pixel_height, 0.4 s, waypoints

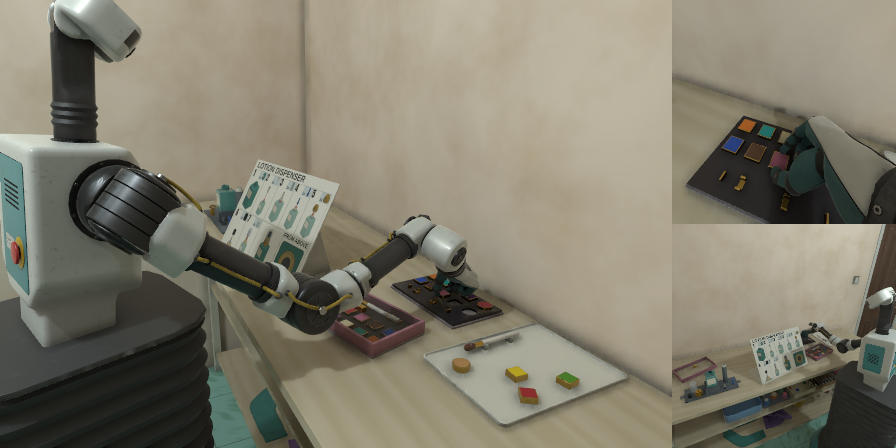R 263 508 1080, -24 87 44, 88 1 47, 11, tips 16 28 124, 16 66 124, 6 44 70, -10 41 62, -21 40 56. Base. Camera 534, 0 30 95, 100 -1 0

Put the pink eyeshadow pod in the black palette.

R448285050492505498501t500498500i500502501m500499500r500500500l500499500 B500500500
